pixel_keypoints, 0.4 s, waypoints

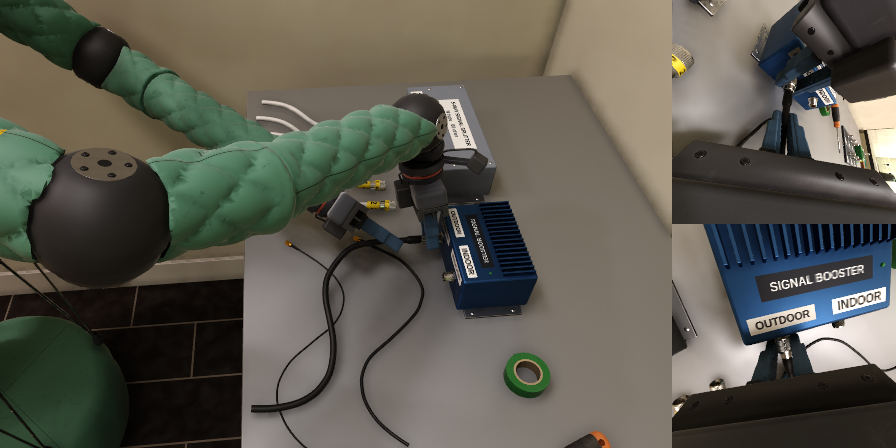R 157 22 976, 19 81 56, 10 55 -83, 19. L 95 30 974, 83 55 12, 7 11 -99, 9. Camera 1637, 0 -67 -75

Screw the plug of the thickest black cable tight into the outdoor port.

R595508442591506486594532515 L497466501558528503556524498
